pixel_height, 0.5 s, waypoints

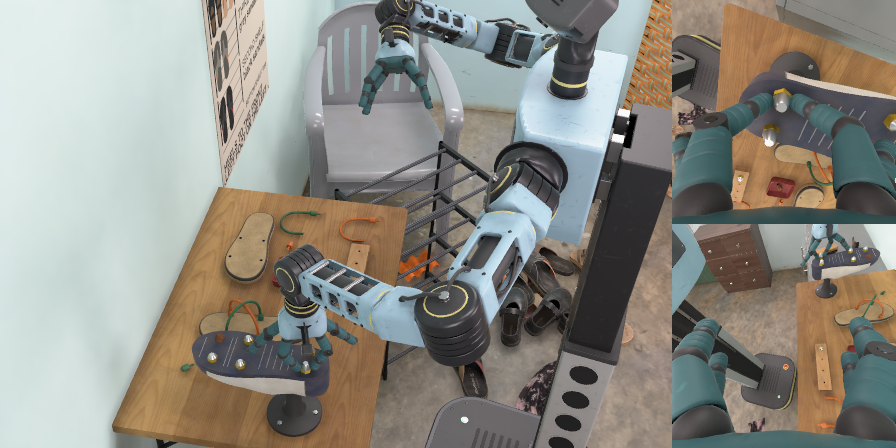R 126 923 1420, -1 51 -86, -97 19 13, 112, tips 19 -66 131, 19 66 131, -19 66 131, -19 -66 131. L -56 1158 941, 0 100 0, -99 0 -12, 13, tips 18 13 133, 19 -17 132, -19 -92 115, -19 92 115. Base. Camera 1341, 0 66 75, 100 0 0

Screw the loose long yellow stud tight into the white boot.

R395101418 L315361183500657500487t500492498i500508497m500500500r500499500 B500500500
